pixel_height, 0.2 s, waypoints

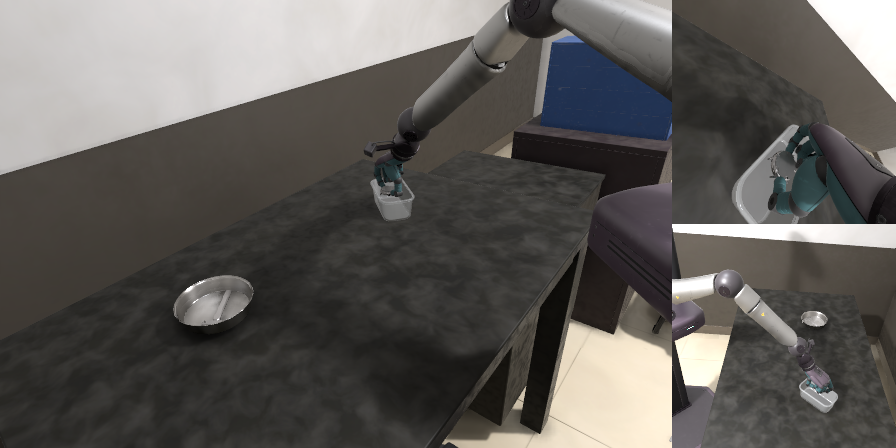R 95 486 1028, 4 100 1, -42 1 91, 22, tips 17 21 107, 17 71 108, 6 45 63, -10 43 56, -22 42 51. Camera 537, -5 48 88, 100 9 0

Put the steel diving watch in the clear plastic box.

R389203018501502500485t500510497i501491497m500500500r500499500l501499501
